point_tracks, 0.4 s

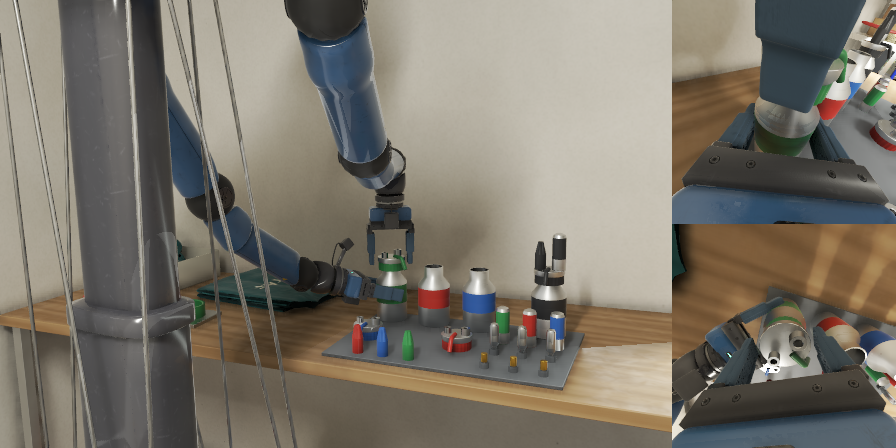R 128 81 1618, 3 99 17, 100 -3 1, 78. L 133 158 1632, 94 19 27, 24 15 -96, 71. Base. Camera 1338, -3 -99 -16
0: (388.8, 206.8, 1.598)
1: (368.8, 258.0, 1.617)
2: (410.5, 256.7, 1.618)
10: (343.5, 281.0, 1.599)
11: (397.5, 294.3, 1.588)
12: (385.1, 285.1, 1.675)
base: (0.000, 0.000, 0.000)

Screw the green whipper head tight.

0: (389.3, 199.4, 1.595)
1: (372.8, 252.9, 1.590)
2: (406.6, 247.4, 1.641)
10: (343.5, 281.0, 1.599)
11: (396.7, 293.7, 1.593)
12: (385.8, 285.6, 1.670)
